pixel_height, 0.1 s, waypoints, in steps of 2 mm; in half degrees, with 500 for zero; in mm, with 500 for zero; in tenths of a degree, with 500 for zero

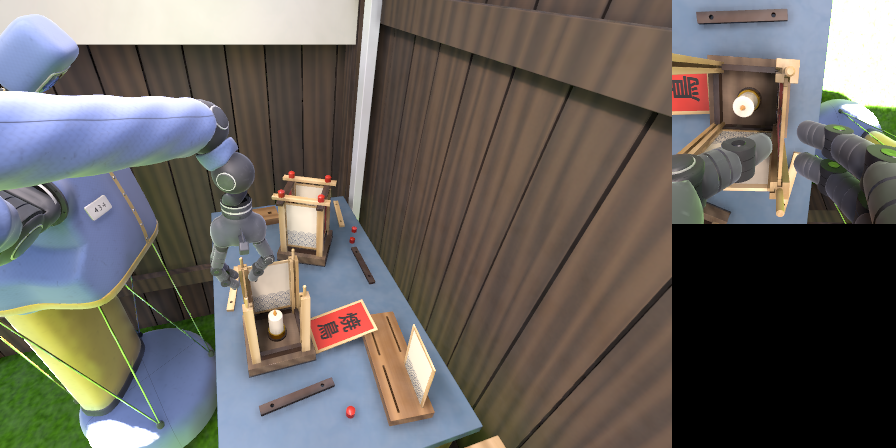R -188 566 548, -4 100 -2, -95 -5 -30, 20, tips 0 -22 176, 15 20 179, -15 20 178. Base. Camera 1626, 3 60 80, 100 -5 0

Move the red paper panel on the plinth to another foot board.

R244281519500500500501t500501500i500499500m500499500 B500500500
